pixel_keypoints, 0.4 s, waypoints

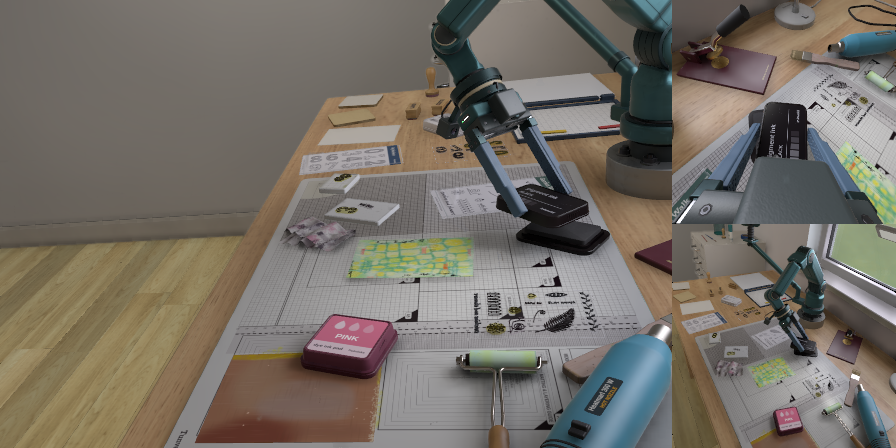R 254 -34 854, 44 87 -22, -84 31 -44, 68. Camera 412, -12 -91 -40

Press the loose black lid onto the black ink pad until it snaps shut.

R665355495736453514707486502
